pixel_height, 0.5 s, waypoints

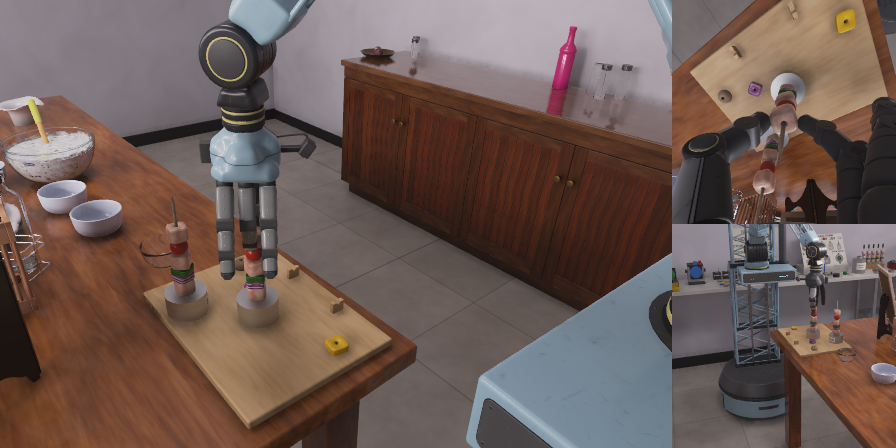R -126 403 714, -1 100 7, 11 7 -99, 31, tips 0 -28 176, 30 106 171, 0 26 179, -30 100 173. Camera 594, 1 48 88, 100 -2 0

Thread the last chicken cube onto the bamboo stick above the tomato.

R265198243500500498524t500486499i500516487m500513499r500516489
